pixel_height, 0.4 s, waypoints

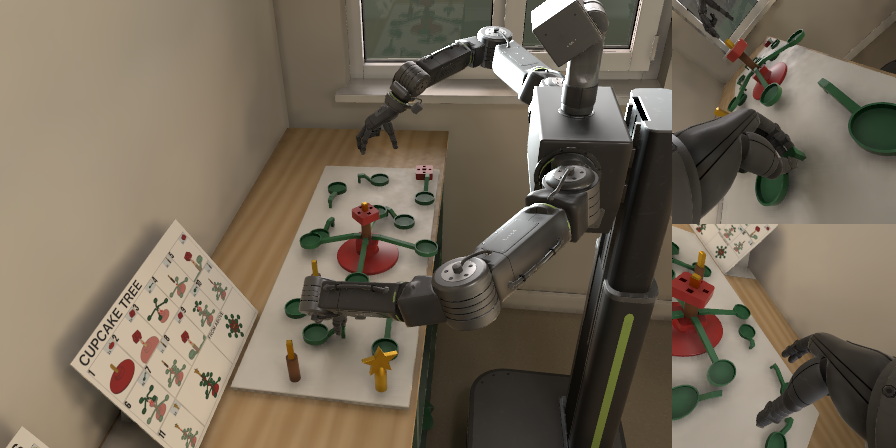R 54 777 1460, 0 100 0, -99 0 -13, 76, tips 12 -5 105, 20 83 106, 5 83 105, -8 34 55, -18 33 50. L -67 941 959, -2 100 1, -16 1 -99, 7, tips 13 -29 105, 19 -49 105, 5 -49 105, -9 -36 47, -18 -35 43. Base. Camera 991, -4 57 82, 100 8 0

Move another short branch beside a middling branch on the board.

R378146214500500500501t500499500i500500500m500500500l500500500 L338329043500500500493t501485495i499508498m500507497r500500500l500500500 B500500500
